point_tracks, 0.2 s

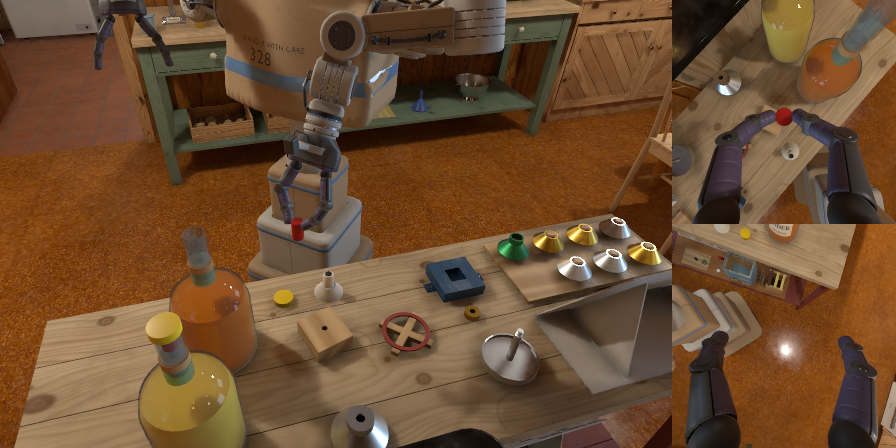R -448 -360 1028, 10 97 24, -86 21 -46, 126, tips 0 -74 146, 0 74 147. L -65 -8 794, -26 94 19, -86 -32 40, 17, tips 0 17 145, 0 -16 146. Base. Camera 1549, 1 -78 -63
0: (121.4, 2.3, 0.999)
1: (166.9, 59.3, 1.061)
2: (96.7, 62.2, 0.994)
3: (0.000, -0.074, 0.146)
4: (0.000, 0.074, 0.147)
10: (314.8, 150.2, 0.771)
11: (288.2, 215.1, 0.801)
12: (305.8, 221.9, 0.787)
13: (0.000, 0.017, 0.145)
14: (0.000, -0.016, 0.146)
base: (0.000, 0.000, 0.000)

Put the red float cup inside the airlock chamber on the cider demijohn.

0: (121.3, 2.4, 1.000)
1: (166.8, 59.3, 1.062)
2: (96.6, 62.3, 0.994)
10: (290.7, 133.9, 0.740)
11: (266.7, 203.0, 0.769)
12: (277.0, 207.2, 0.759)
13: (0.000, 0.010, 0.143)
14: (0.000, -0.004, 0.142)
